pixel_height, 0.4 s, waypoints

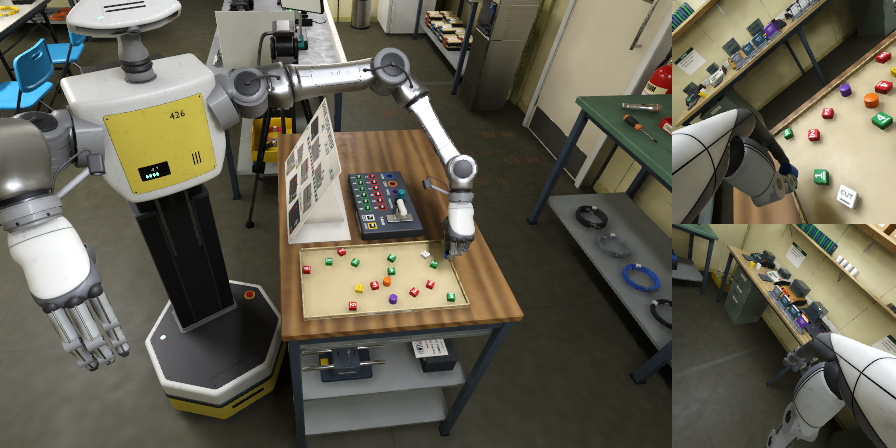R -299 476 312, 0 100 0, 57 0 -82, 104, tips 9 -10 133, 25 112 135, 7 113 135, -11 113 131. L 339 829 769, 0 100 0, -6 0 100, 5, tips 16 -37 134, 17 -67 135, 7 -48 73, -11 -44 64. Base. Camera 899, 2 69 73, 100 -3 0

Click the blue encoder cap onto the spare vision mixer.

R102314423 L436220110500524501495t504465484i507534483m500499495r500499497 B500500500
